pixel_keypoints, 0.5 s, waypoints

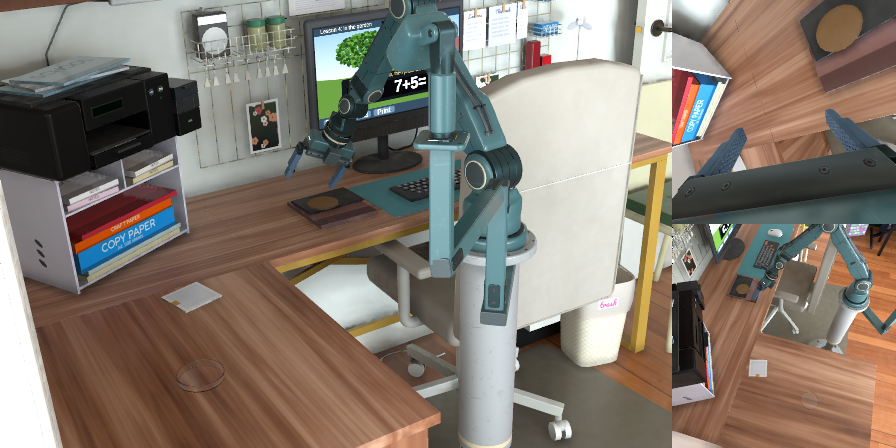R -60 -112 1955, -45 70 54, 86 20 46, 110. Camera 851, -5 -91 -41

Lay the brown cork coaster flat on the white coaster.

R496392590465450598507433595
